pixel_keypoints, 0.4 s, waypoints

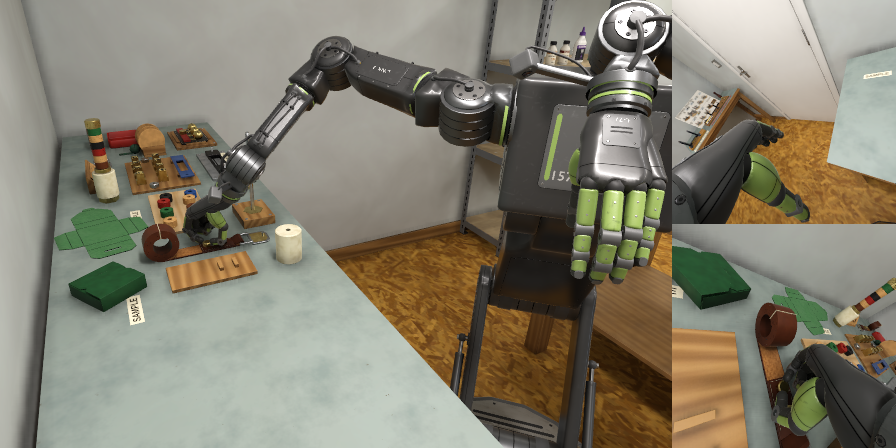R -289 47 1078, 0 89 45, -96 -13 24, 7, tips 17 31 106, 18 62 108, 7 44 74, -10 40 66, -21 39 59. L 266 19 524, -1 89 45, 32 -43 85, 96, tips 15 12 123, 21 -106 124, 4 -106 125, -13 -107 122, -28 -104 102. Base. Camera 1400, 1 -89 -45

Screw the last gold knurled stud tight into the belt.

R365459501375534498369529503t502516492i503485490m500500497r500500497l500500498 L769364501735491500747564501 B500500500
